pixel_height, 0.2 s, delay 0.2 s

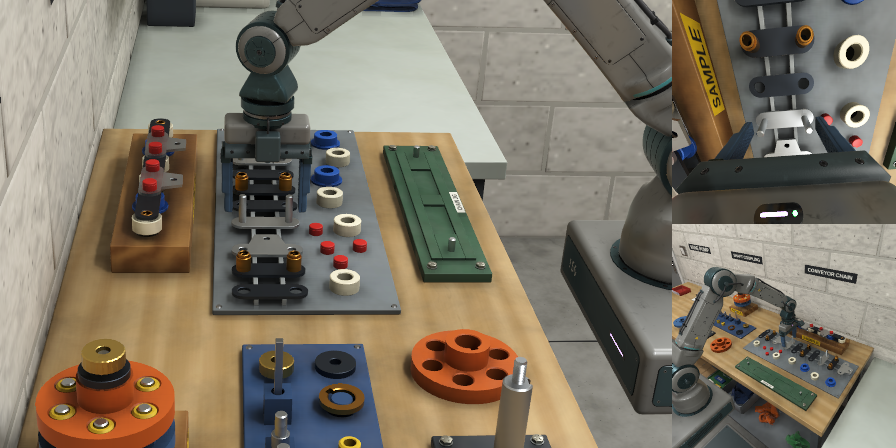R -65 654 1379, 0 100 0, 100 0 9, 89. Base. Camera 698, 2 44 90, 100 -5 0

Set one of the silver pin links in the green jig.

R266198047500499500473 B500500500
